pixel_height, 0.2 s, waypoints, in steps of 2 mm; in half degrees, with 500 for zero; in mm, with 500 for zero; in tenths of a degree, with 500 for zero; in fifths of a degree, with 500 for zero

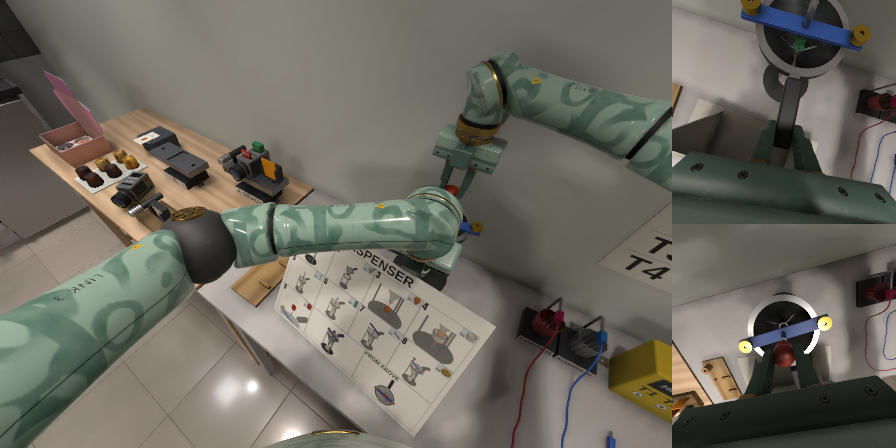R 245 370 445, 0 100 0, 81 0 -59, 27. L 164 447 314, 22 91 35, 85 -1 -52, 24. Base. Head 0 47. Camera 1539, 0 73 68, 100 0 0

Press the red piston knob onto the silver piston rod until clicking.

R451188584500500500491 L418260546500500500495 B500500500
